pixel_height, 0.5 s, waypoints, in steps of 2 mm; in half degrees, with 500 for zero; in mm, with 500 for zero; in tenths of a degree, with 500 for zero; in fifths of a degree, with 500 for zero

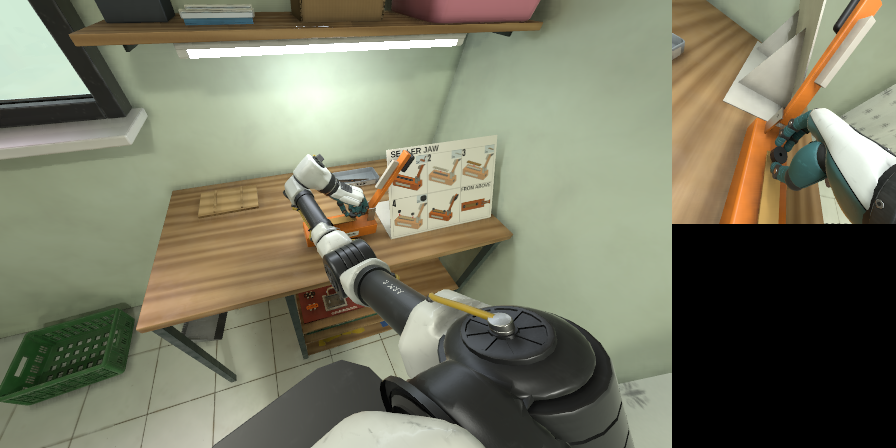R 68 562 578, 14 99 1, 99 -14 6, 23, tips 15 27 124, 24 65 126, 6 65 125, -10 43 56, -22 42 51. Base. Head -34 45. Camera 1449, 1 73 68, 100 -2 0

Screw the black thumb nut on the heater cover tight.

R353211447500395501509t500496500i500506500m500505500r500498506l500498505 B500500500 E501500
